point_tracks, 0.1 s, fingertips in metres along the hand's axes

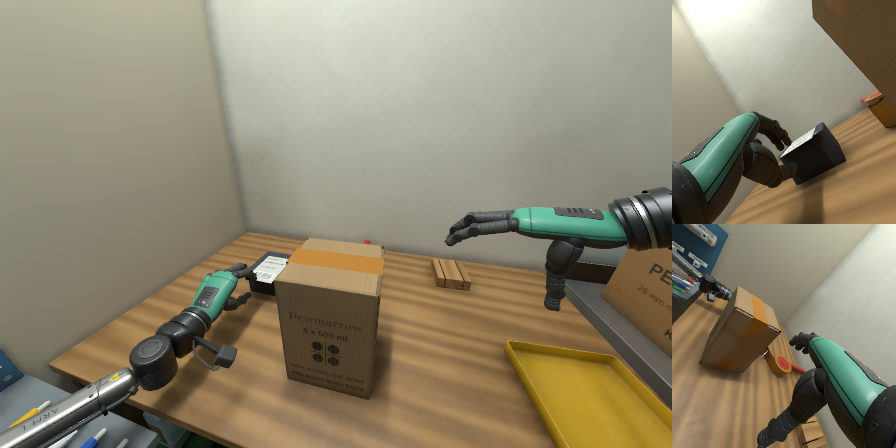R 239 72 337, -29 75 59, -74 -57 36, 96, tips 15 -28 114, 21 121 115, 4 122 116, -13 122 112, -29 118 91. L -215 154 549, 18 21 96, -13 97 -19, 26, tips 15 -27 125, 24 -67 125, 6 -68 126, -10 -40 66, -21 -39 59. Base. Head 1 13. Camera 438, 0 -92 -40
0: (565.4, 207.4, 0.266)
1: (534.9, 297.1, 0.316)
2: (457.7, 247.3, 0.358)
3 thumb: (0.015, -0.028, 0.114)
4 index: (0.021, 0.121, 0.115)
5 middle: (0.004, 0.122, 0.116)
6 ring: (-0.013, 0.122, 0.112)
7 little: (-0.029, 0.118, 0.091)
10: (212.6, 289.4, 0.434)
11: (245.3, 295.3, 0.545)
12: (249.0, 276.2, 0.554)
13 thumb: (0.015, -0.027, 0.125)
14 index: (0.024, -0.067, 0.125)
15 middle: (0.006, -0.068, 0.126)
16 ring: (-0.010, -0.040, 0.066)
17 little: (-0.021, -0.039, 0.059)
base: (0.000, 0.000, 0.000)
head: (0.020, 0.235)

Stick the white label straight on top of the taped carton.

0: (558.8, 193.5, 0.241)
1: (542.5, 300.3, 0.277)
2: (450.9, 249.1, 0.330)
4 index: (0.021, 0.122, 0.114)
10: (212.5, 289.4, 0.434)
11: (245.1, 295.4, 0.545)
12: (248.9, 276.1, 0.554)
14 index: (0.023, -0.067, 0.126)
